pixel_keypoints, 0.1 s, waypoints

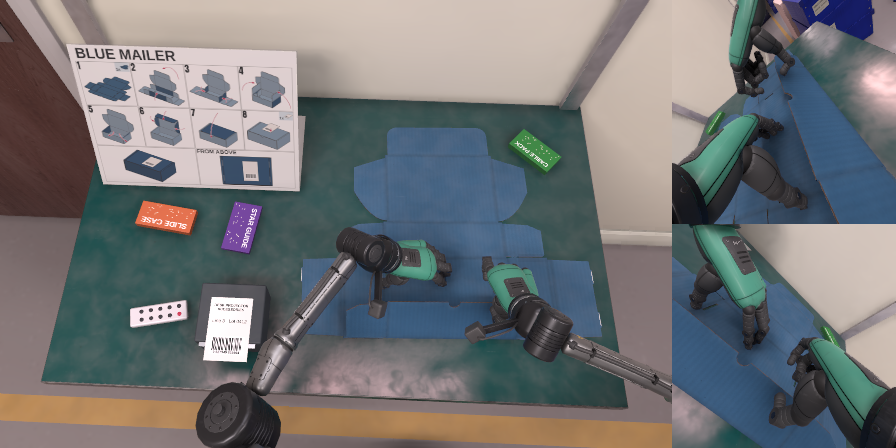R 287 133 1054, 0 33 94, -12 -94 33, 29, tips 16 17 106, 16 79 108, 6 44 74, -10 40 66, -22 39 60. L 151 114 1100, 3 37 93, -100 9 0, 96, tips 15 12 122, 21 -106 124, 3 -107 125, -13 -107 122, -28 -104 102. Base. Camera 1848, 0 -40 -91

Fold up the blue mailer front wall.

R683603460668644464659610463t499500499i499499500m500500499r500499500l500501500 L582559516545593512603585515t501495502m497497501 B500500500
